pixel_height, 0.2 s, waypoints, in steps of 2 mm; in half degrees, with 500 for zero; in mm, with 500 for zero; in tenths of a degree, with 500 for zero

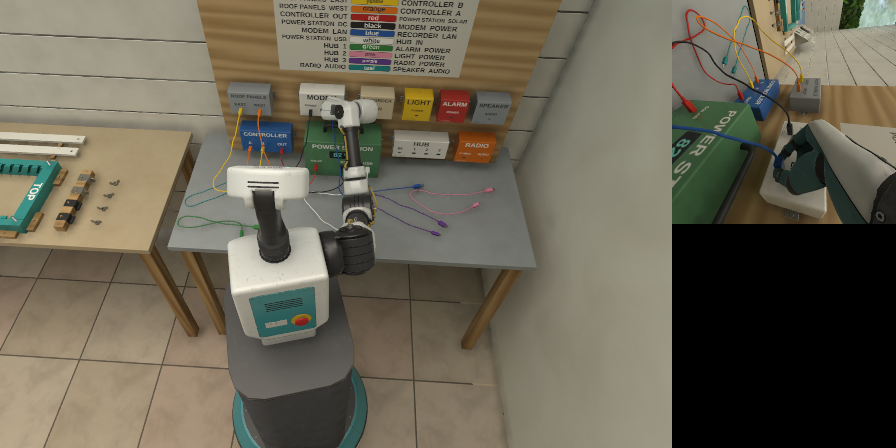R 3 1066 1290, 4 66 75, -99 -5 10, 2, tips 14 35 124, 17 58 126, 7 45 63, -11 43 56, -22 42 51. Base. Camera 2168, 1 80 60, 100 -1 0

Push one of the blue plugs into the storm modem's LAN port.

R332113551500499500498t504532486i505470484m500500501r500500500l501500500
